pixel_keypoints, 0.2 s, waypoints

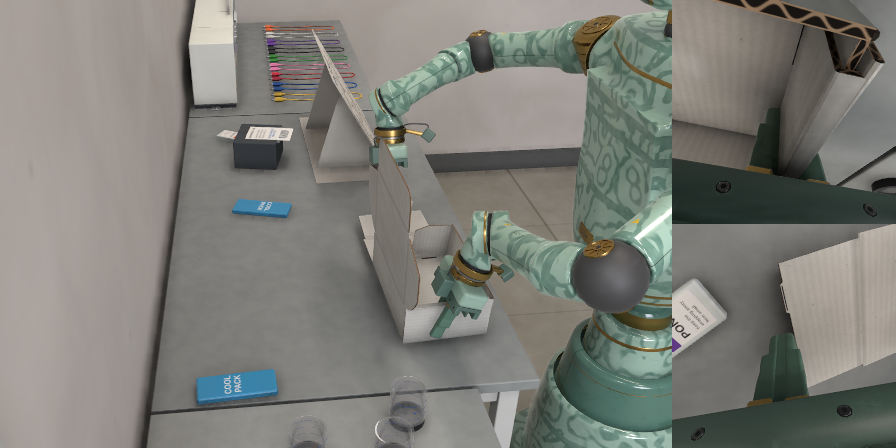R 124 -63 1644, 5 96 28, 19 27 -94, 0. L 177 183 1310, -37 80 48, 19 57 -80, 9. Base. Camera 856, 1 -86 -51

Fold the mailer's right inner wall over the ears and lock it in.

R551397518553477507555478507 L630578495599659501597646496 B500500500
